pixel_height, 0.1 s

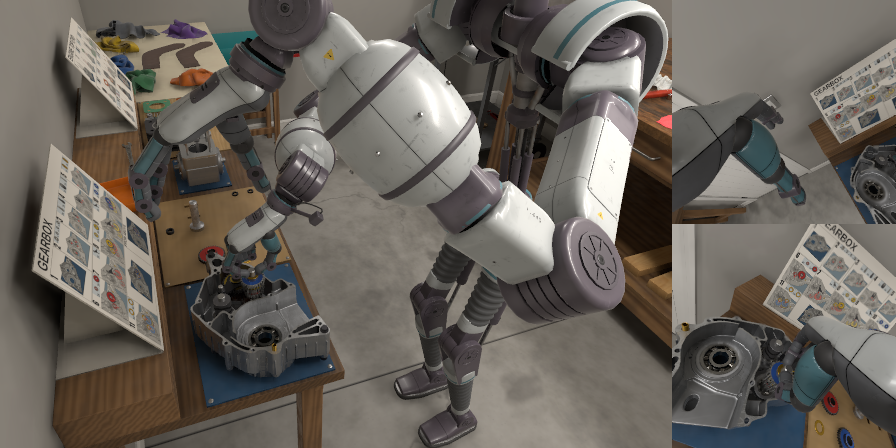R -163 770 807, -4 100 -2, -94 -5 -35, 1, tips 24 43 133, 27 73 136, 9 55 79. L -157 374 548, 0 100 0, 94 0 35, 119, tips 22 14 152, 30 -130 154, 6 -130 154. Base. Camera 895, 2 61 79, 100 -3 0

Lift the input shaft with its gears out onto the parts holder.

R250264151500500500499t501511495i502490495m500500500 L207190521 B500500500
